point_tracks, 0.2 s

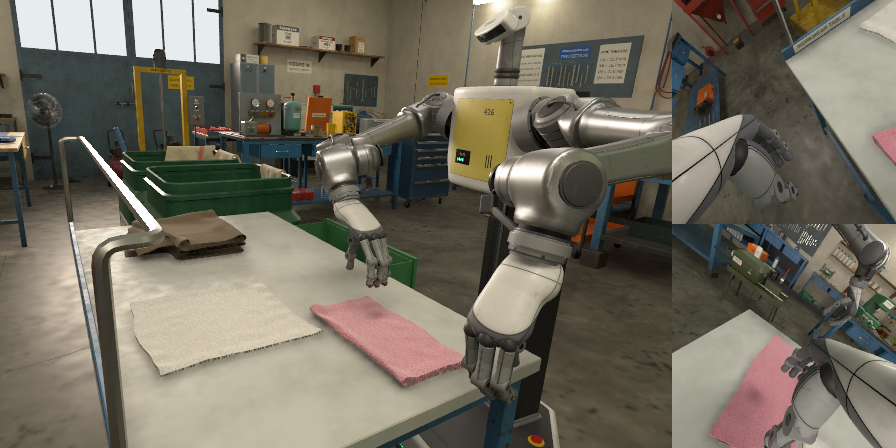R 62 97 914, -3 96 26, 53 24 -81, 84, tips 10 1 134, 25 101 135, 7 101 135, -11 102 132. L 201 177 540, 23 86 46, 73 -46 50, 30, tips 15 -27 134, 25 -73 135, 7 -74 135, -11 -74 131. Base. Camera 1236, 4 -96 -26
0: (367.8, 213.7, 0.883)
1: (350.8, 262.0, 0.957)
2: (380.0, 278.4, 0.872)
3: (0.010, 0.001, 0.134)
4: (0.025, 0.101, 0.135)
5: (0.007, 0.101, 0.135)
6: (-0.011, 0.102, 0.132)
10: (493.5, 290.5, 0.485)
11: (510.5, 354.9, 0.553)
12: (488.0, 380.5, 0.528)
13: (0.015, -0.027, 0.134)
14: (0.025, -0.073, 0.135)
15: (0.007, -0.074, 0.135)
16: (-0.011, -0.074, 0.131)
base: (0.000, 0.000, 0.000)

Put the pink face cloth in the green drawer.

0: (374.7, 221.9, 0.860)
1: (356.8, 271.4, 0.932)
2: (387.5, 288.5, 0.847)
3: (0.011, 0.001, 0.134)
10: (493.5, 290.5, 0.485)
11: (510.5, 354.7, 0.553)
12: (487.8, 380.6, 0.528)
13: (0.015, -0.028, 0.135)
15: (0.007, -0.073, 0.135)
